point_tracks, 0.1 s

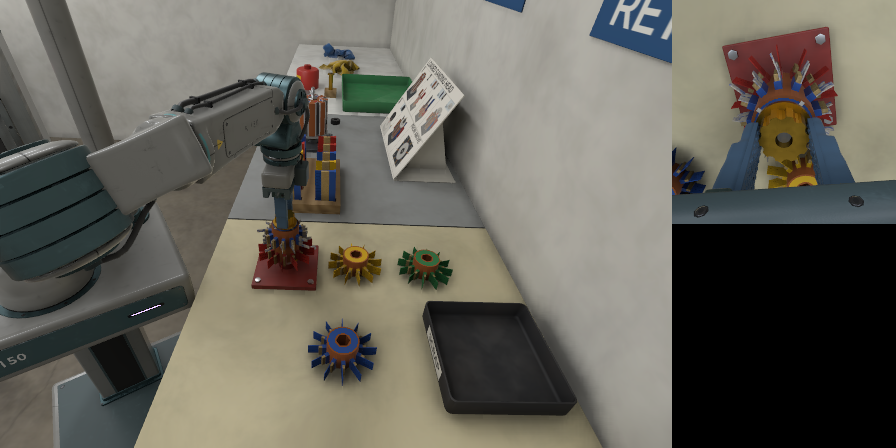R -99 -17 696, -4 80 60, 9 -60 80, 36. Base. Camera 551, 4 -80 -60
0: (280.9, 157.9, 0.624)
1: (280.9, 222.8, 0.674)
2: (286.7, 206.0, 0.719)
base: (0.000, 0.000, 0.000)

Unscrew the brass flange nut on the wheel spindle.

0: (280.7, 157.5, 0.621)
1: (281.4, 221.1, 0.676)
2: (285.9, 207.3, 0.712)
